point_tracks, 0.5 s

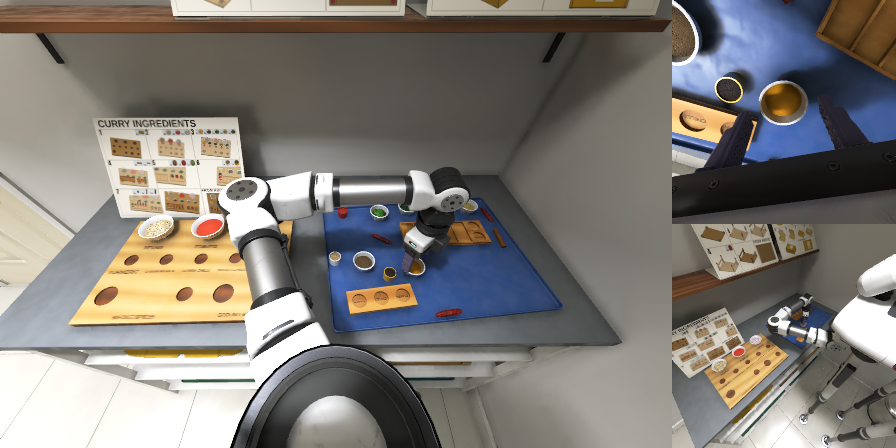R 204 86 610, 0 67 74, 76 -48 43, 71. Base. Head 0 48. Camera 578, 0 -67 -74
0: (429.4, 225.9, 0.521)
1: (404.2, 267.3, 0.591)
2: (426.4, 247.6, 0.630)
base: (0.000, 0.000, 0.000)
head: (0.000, 0.837)

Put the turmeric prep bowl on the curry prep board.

0: (424.8, 235.7, 0.545)
1: (401.1, 274.4, 0.615)
2: (422.8, 255.0, 0.654)
head: (-0.002, 0.837)
